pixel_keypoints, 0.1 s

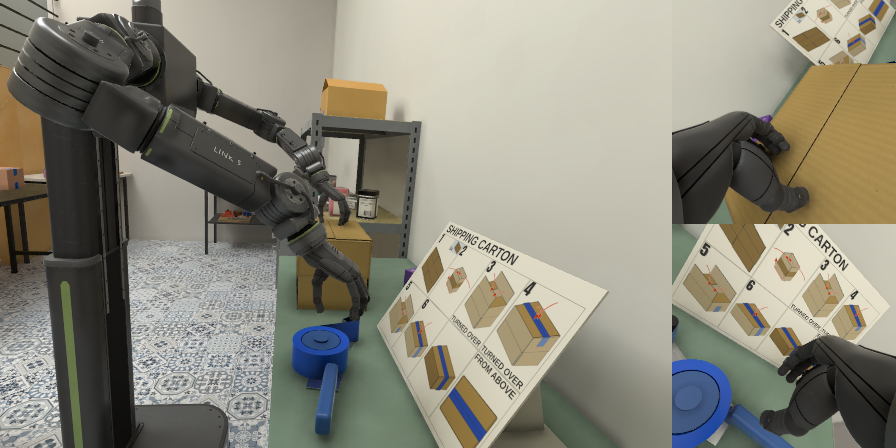R 2 140 600, -7 98 21, 100 8 -4, 42, tips 13 12 104, 18 67 105, 3 67 105, -11 67 102, -23 68 92. L -14 -10 1064, -9 99 11, -94 -12 31, 46, tips 13 -11 104, 17 -68 106, 4 -72 104, -11 -71 102, -23 -73 92. Base. Camera 1165, 6 -98 -20

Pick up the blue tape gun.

R503570494482671494516676491t500500500i500500501m500500501r500500500l500500500 L498437504482496505506500503t500500500i500499500m499502501r500500500l500500500 B500500500
